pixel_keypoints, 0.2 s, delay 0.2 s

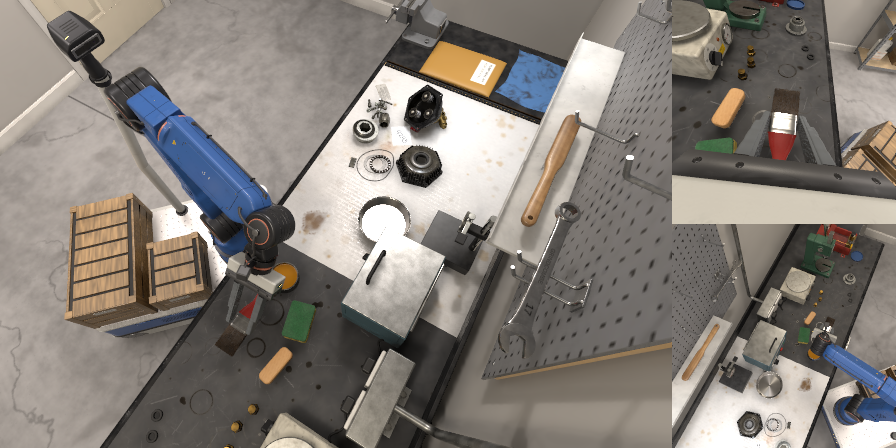R -233 241 943, -33 86 39, -86 -44 24, 50. Camera 1025, -3 -43 -90

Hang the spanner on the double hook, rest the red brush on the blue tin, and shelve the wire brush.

R443537539440604540421587537
